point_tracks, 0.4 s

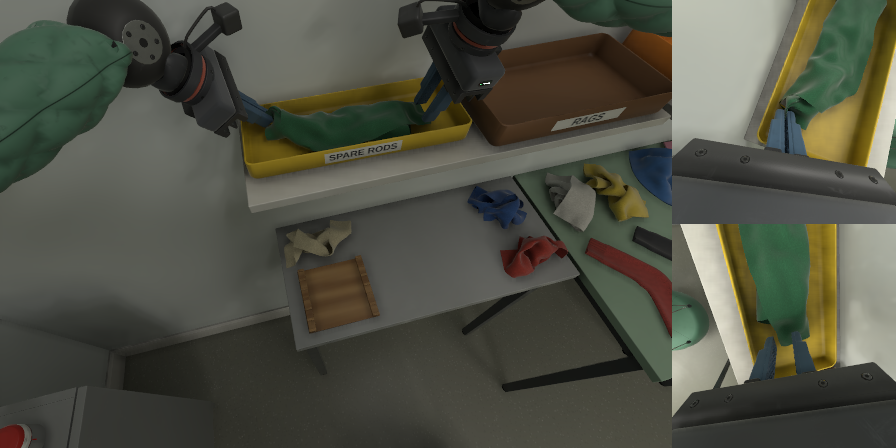R 141 -183 487, -18 33 93, -30 -92 27, 23. L -118 -172 505, 49 7 87, 38 88 -29, 2. Base. Camera 748, -3 -52 -85
0: (471.1, 36.3, 0.375)
1: (431.4, 115.9, 0.481)
2: (420.9, 93.2, 0.492)
10: (196.1, 80.6, 0.401)
11: (263.3, 121.1, 0.502)
12: (259.1, 110.3, 0.508)
base: (0.000, 0.000, 0.000)

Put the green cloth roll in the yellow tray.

0: (465.2, 51.4, 0.390)
1: (429.0, 124.6, 0.497)
2: (418.2, 102.4, 0.507)
10: (196.0, 80.4, 0.400)
11: (263.1, 120.4, 0.502)
12: (259.2, 110.6, 0.508)
